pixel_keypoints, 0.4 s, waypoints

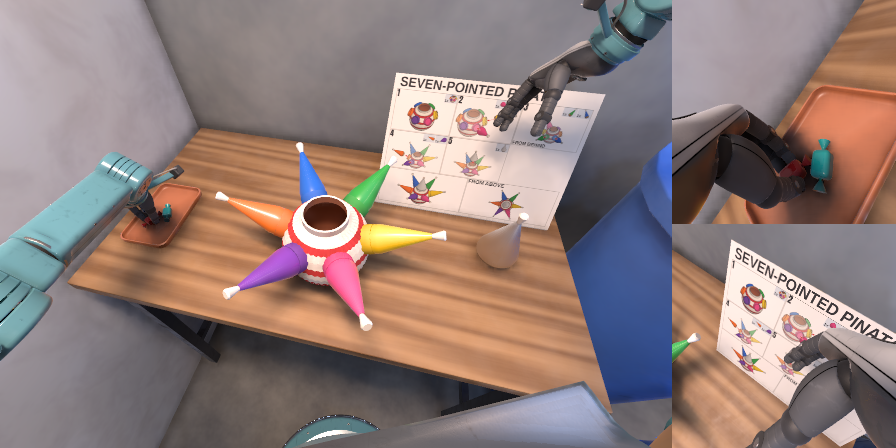R 318 -173 513, -43 82 38, 3 -41 91, 96, tips 15 -12 123, 21 106 124, 4 107 125. L -449 -18 711, 0 61 79, 84 43 -34, 15, tips 16 -32 124, 20 -62 125, 4 -62 125. Base. Camera 571, 0 -61 -79

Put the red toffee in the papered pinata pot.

R729245500699357500663347500t500500500i500500500m500500500 L285430490317487494311481488t501485495i500511497m500505498
